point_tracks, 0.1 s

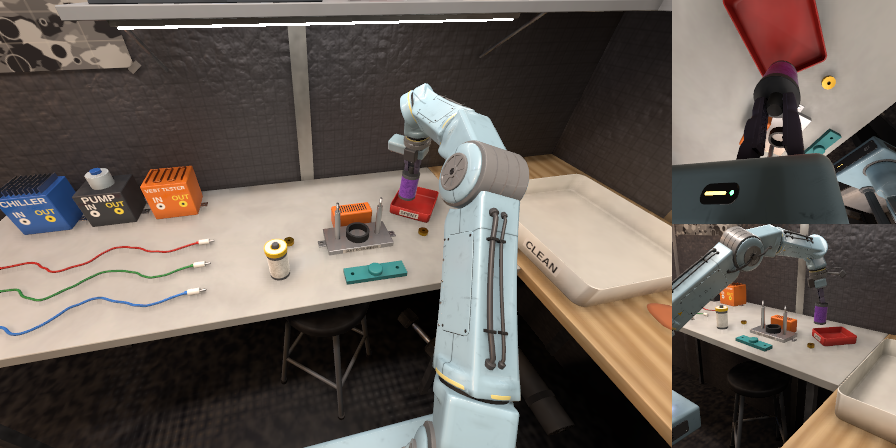R 228 -160 837, 15 61 78, 79 39 -46, 17. Base. Head -12 40. Camera 1425, 0 -77 -64
0: (416.8, 132.2, 0.744)
1: (408.0, 165.8, 0.846)
2: (419.8, 169.7, 0.829)
base: (0.000, 0.000, 0.000)
head: (-0.215, 0.692)

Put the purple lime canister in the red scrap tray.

0: (428.8, 133.7, 0.756)
1: (420.0, 166.9, 0.856)
2: (429.7, 170.2, 0.842)
head: (-0.216, 0.692)
